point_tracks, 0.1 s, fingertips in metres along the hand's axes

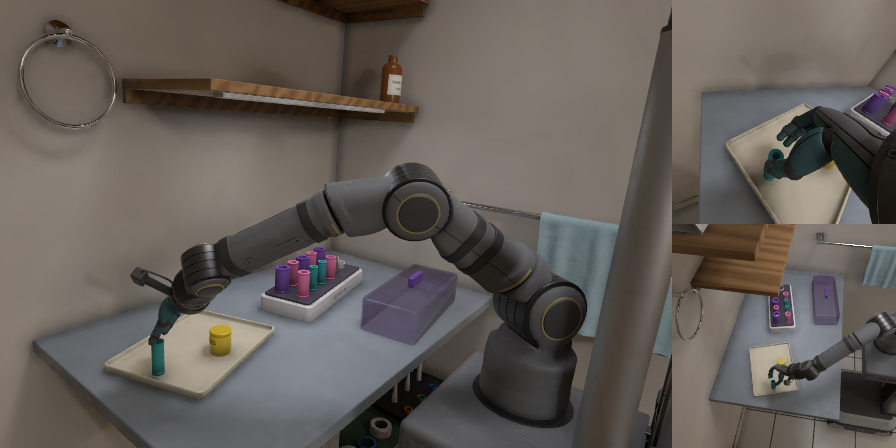R -311 189 775, -55 82 15, -7 -23 97, 31, tips 13 18 105, 18 61 105, 3 61 105. Base. Camera 466, 6 -97 -23
0: (191.6, 276.5, 0.757)
1: (152.1, 338.4, 0.750)
2: (161.4, 324.8, 0.800)
3 thumb: (0.013, 0.018, 0.105)
4 index: (0.018, 0.061, 0.105)
5 middle: (0.003, 0.061, 0.105)
base: (0.000, 0.000, 0.000)

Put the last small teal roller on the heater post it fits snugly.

0: (192.0, 286.6, 0.762)
1: (153.7, 347.0, 0.760)
2: (161.3, 335.2, 0.801)
3 thumb: (0.013, 0.023, 0.105)
4 index: (0.018, 0.056, 0.105)
5 middle: (0.003, 0.058, 0.105)
